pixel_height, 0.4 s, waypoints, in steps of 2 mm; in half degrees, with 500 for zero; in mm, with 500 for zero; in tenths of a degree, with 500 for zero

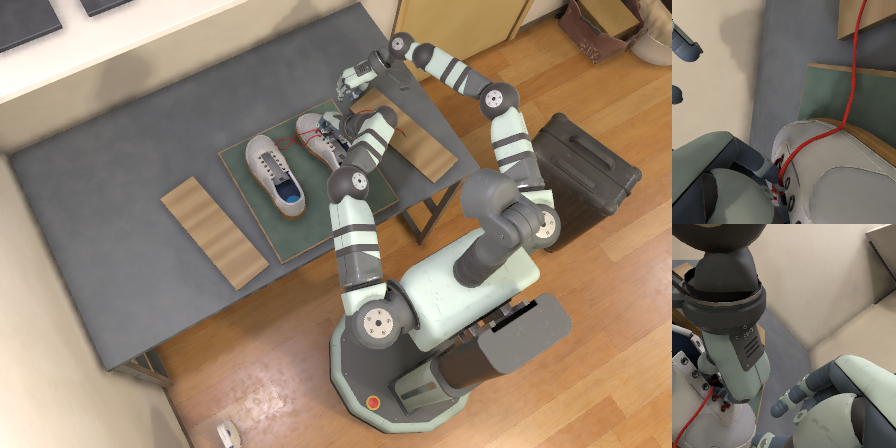R 112 1335 855, -27 95 -14, -90 -30 -32, 8, tips 13 24 105, 13 54 105, 6 36 63, -8 34 56. L 57 1419 783, -44 88 -19, 39 -1 -92, 2, tips 13 -29 105, 13 -50 106, 5 -37 62, -8 -34 55. Base. Camera 2260, 6 94 35, 100 -6 0

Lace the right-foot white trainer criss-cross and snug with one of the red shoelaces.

R346097463500500500501t500500500i500500500m500500499r500500500 L324136420500500500498t500494500i501506500m500500500r500500500 B500500500
